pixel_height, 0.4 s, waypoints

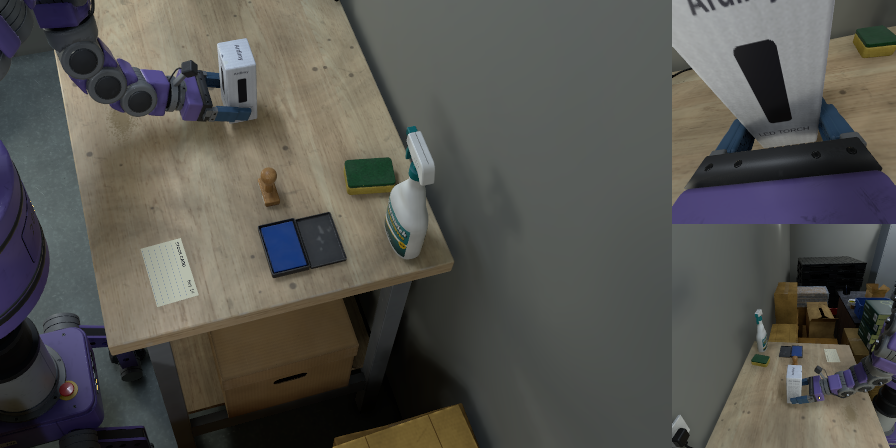R -115 1296 1121, 89 35 28, 30 -1 -95, 78. Base. Camera 1347, 5 84 54, 100 -6 0

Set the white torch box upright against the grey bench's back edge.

R239101054501500500494 B500495500
